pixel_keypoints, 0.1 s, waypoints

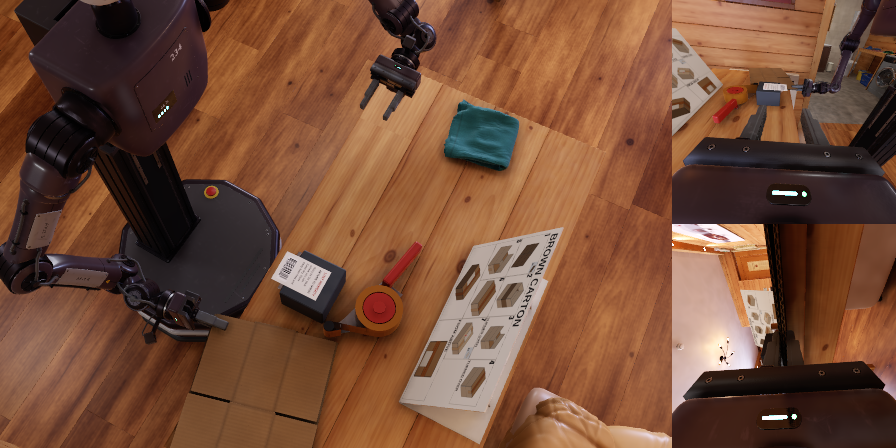R -260 234 1676, 93 33 -15, 0 43 90, 7. L 91 -265 1685, -50 84 -23, -86 -46 21, 49. Base. Camera 1624, 0 -42 -91

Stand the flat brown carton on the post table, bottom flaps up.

R344610505388641505389644501 L563266499525318500551337500 B500500500
